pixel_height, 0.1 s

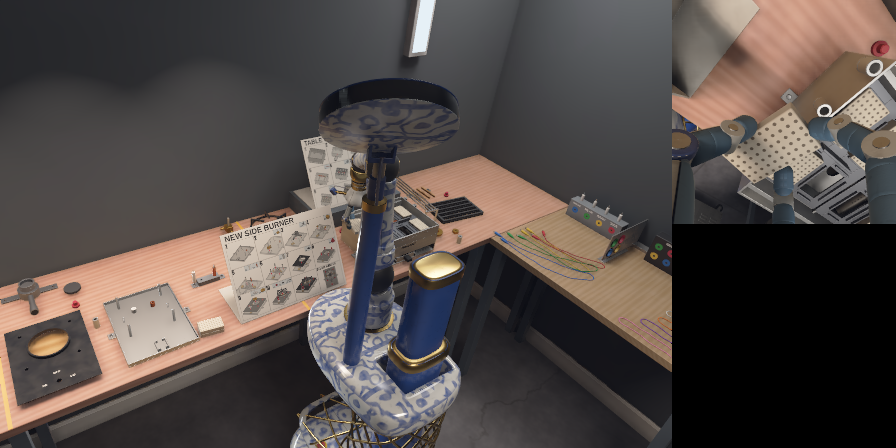R 155 1040 1533, 2 100 2, 67 -2 74, 47, tips 0 -33 146, 26 16 146, -27 15 147. Base. Camera 1202, 5 57 82, 100 -8 0

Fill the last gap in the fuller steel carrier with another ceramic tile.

R367214188503497497485t500509497i490494496m511493497 B500500500
